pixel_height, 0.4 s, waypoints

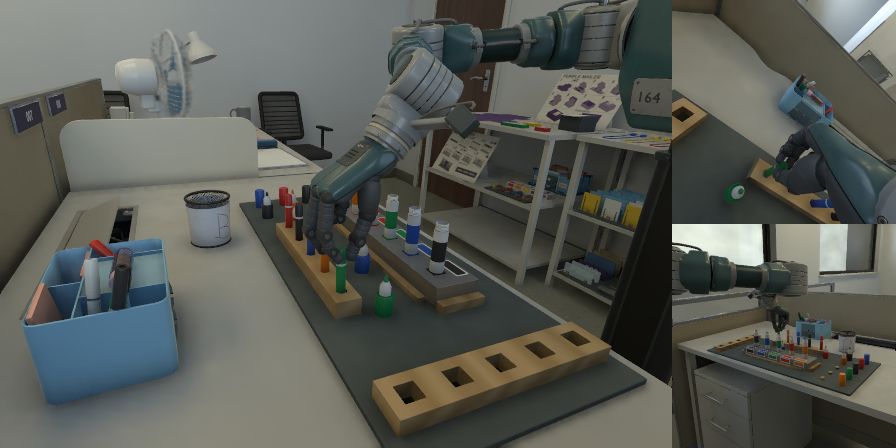R 16 214 454, 0 100 0, -92 0 -39, 4, tips 17 39 125, 22 59 123, 4 58 122, -10 40 66, -21 39 59. Base. Camera 304, 1 36 93, 100 -3 0

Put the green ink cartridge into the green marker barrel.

R344239104500500500496t498514495i499495498m500497499r500500499l500500500 B500500500
